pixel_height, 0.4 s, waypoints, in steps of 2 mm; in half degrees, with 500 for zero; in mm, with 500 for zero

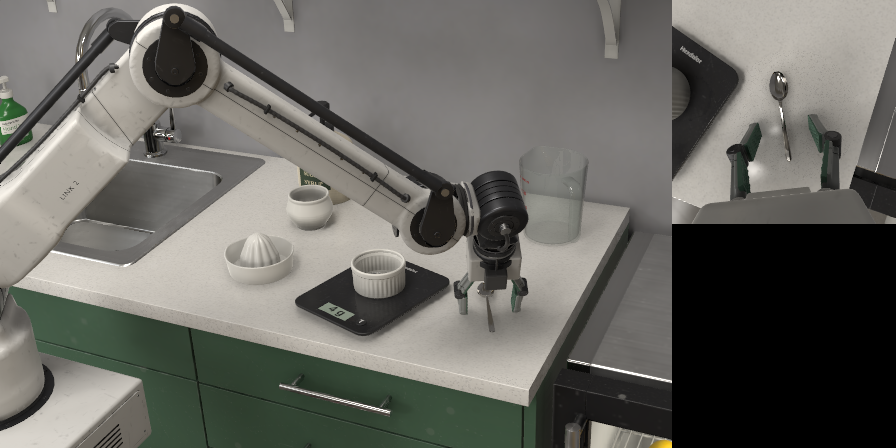R 184 887 1431, 1 91 42, 100 0 -2, 70. Camera 1817, -3 45 89, 100 7 0

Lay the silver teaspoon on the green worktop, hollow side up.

R475272499500500500499
